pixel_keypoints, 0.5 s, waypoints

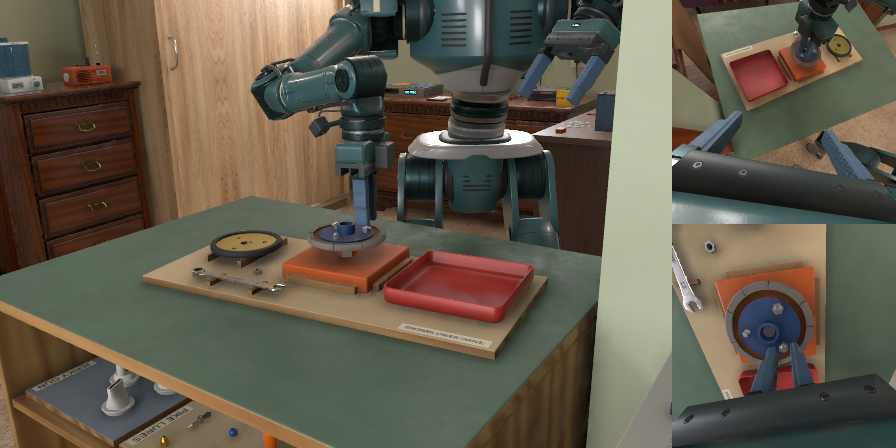R 47 -14 1035, 5 95 30, 42 -29 86, 18. L 337 -208 1052, -53 85 3, -36 -25 90, 110. Base. Camera 396, -4 -95 -30

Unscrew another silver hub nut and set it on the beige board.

R527384504523502505535492503 L751205500 B500500500
